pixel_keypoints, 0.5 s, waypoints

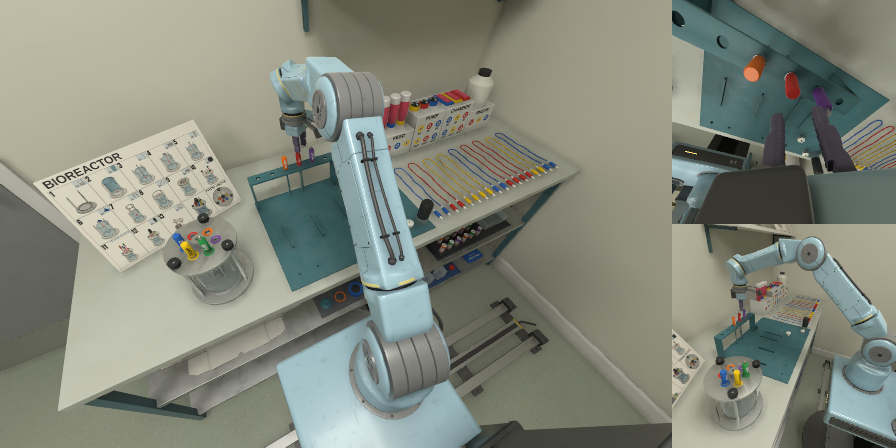R -117 -238 824, 0 63 78, 40 -71 57, 28. Base. Camera 710, 0 -63 -78

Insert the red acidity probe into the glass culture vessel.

R455348550 B500500500
